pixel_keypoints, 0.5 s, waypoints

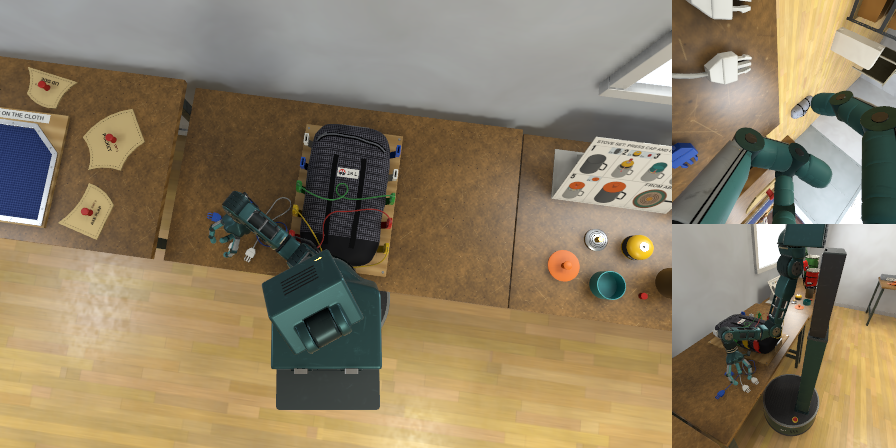R -378 70 1435, -52 64 56, -51 30 -81, 52, tips 0 30 106, 32 18 152, -32 18 153. Base. Camera 1524, -1 -12 -99

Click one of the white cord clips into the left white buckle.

R400490512401515519390534525t500500500i500500500m500500501 B500500500
